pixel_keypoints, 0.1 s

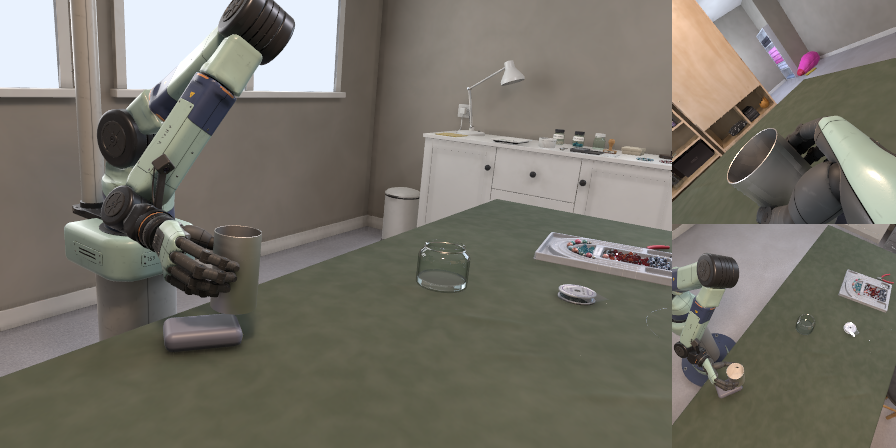R -147 56 834, 95 33 -1, -7 18 -98, 60, tips 17 9 125, 21 84 126, 4 84 125, -13 84 122, -27 79 109. Camera 398, 6 -96 -26

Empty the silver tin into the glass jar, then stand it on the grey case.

R295527487381556471364576488t500527496i500485499m501492499r500497500l500500500
